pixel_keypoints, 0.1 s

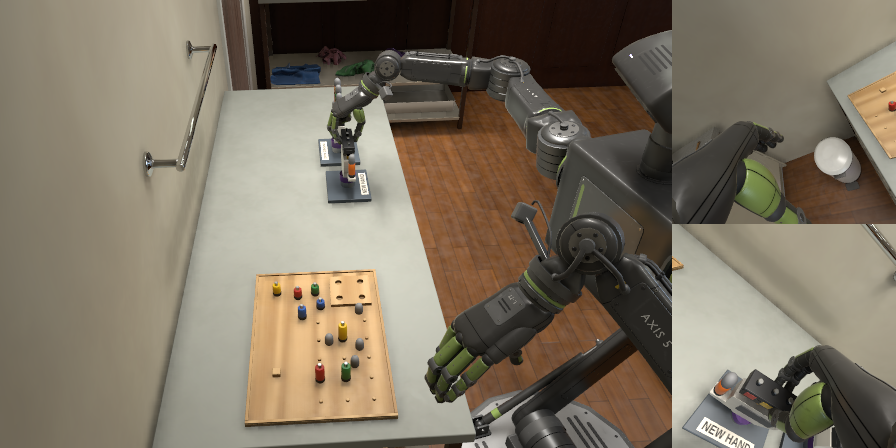R 29 -231 1589, 0 78 62, -100 5 -5, 24, tips 15 26 124, 24 64 125, 6 64 125, -10 43 56, -22 42 51. L 180 185 761, 1 79 61, 96 -18 21, 96, tips 15 12 123, 21 -106 124, 4 -106 125, -13 -107 122, -28 -104 102. Base. Camera 949, -1 -79 -61

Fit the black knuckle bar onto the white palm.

R510311502515372501505373501t503533487i498483494m499484492r500500500l501499501 L651613500 B500500500
